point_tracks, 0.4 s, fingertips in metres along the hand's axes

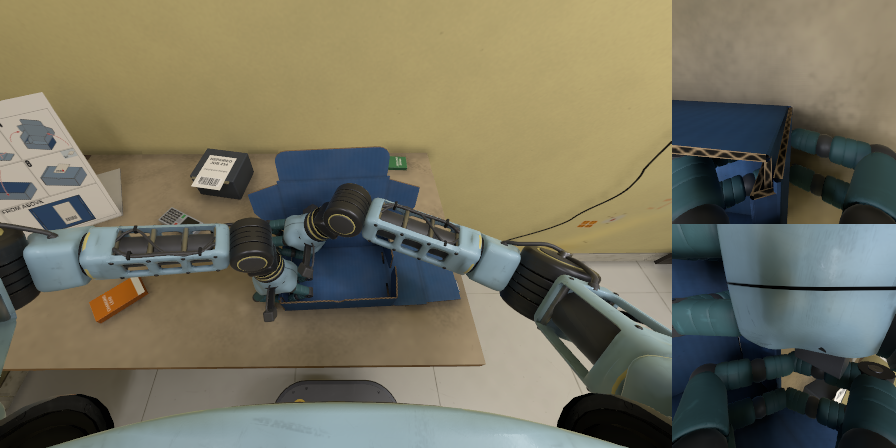R -123 50 609, -64 33 69, -76 -33 -56, 0, tips 18 0 103, 19 9 108, -19 6 107, -19 -3 106. L -105 154 623, 13 55 83, -99 12 8, 6, tips 19 11 106, 19 -11 107, -19 -11 106, -19 11 107. Base. Head 0 56. Camera 601, 0 -56 -83
0: (310.9, 228.5, 0.526)
1: (282.7, 247.1, 0.614)
2: (274.6, 244.6, 0.603)
3 thumb: (0.018, 0.000, 0.103)
4 index: (0.019, 0.009, 0.108)
5 middle: (-0.019, 0.006, 0.107)
6 ring: (-0.019, -0.003, 0.106)
10: (270.8, 270.3, 0.524)
11: (282.2, 292.8, 0.624)
12: (293.7, 291.7, 0.622)
13 thumb: (0.019, 0.011, 0.106)
14 index: (0.019, -0.011, 0.107)
15 middle: (-0.019, -0.011, 0.106)
16 ring: (-0.019, 0.011, 0.107)
base: (0.000, 0.000, 0.000)
head: (-0.002, 0.976)

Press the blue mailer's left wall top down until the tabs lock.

0: (329.3, 215.8, 0.490)
1: (301.0, 239.3, 0.583)
2: (292.4, 236.9, 0.573)
3 thumb: (0.018, -0.012, 0.108)
4 index: (0.019, 0.010, 0.106)
5 middle: (-0.019, 0.011, 0.106)
6 ring: (-0.019, -0.010, 0.106)
10: (271.1, 270.0, 0.528)
11: (282.8, 292.6, 0.628)
12: (293.3, 291.5, 0.626)
13 thumb: (0.019, 0.009, 0.105)
14 index: (0.019, -0.010, 0.106)
15 middle: (-0.019, -0.008, 0.106)
16 ring: (-0.019, 0.010, 0.107)
